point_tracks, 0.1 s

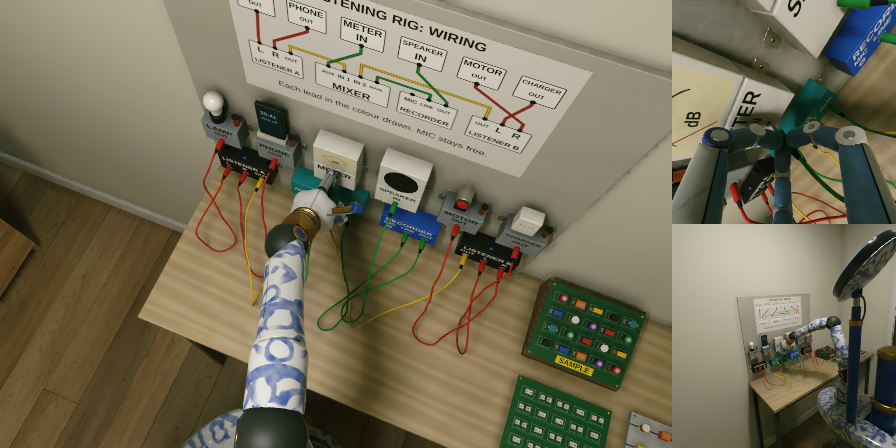R -14 -65 1155, 27 -40 88, -26 85 46, 8, tips 0 -11 131, 12 5 132, -12 5 132. Base. Camera 1282, 1 -38 -93
0: (310.1, 213.9, 1.050)
1: (330.0, 185.7, 1.149)
2: (326.5, 197.6, 1.162)
3: (0.000, -0.011, 0.131)
4: (0.012, 0.005, 0.132)
5: (-0.012, 0.005, 0.132)
base: (0.000, 0.000, 0.000)

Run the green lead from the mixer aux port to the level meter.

0: (310.1, 213.7, 1.050)
1: (329.4, 187.3, 1.150)
2: (327.0, 195.7, 1.159)
4: (-0.004, 0.002, 0.120)
5: (0.003, 0.002, 0.121)
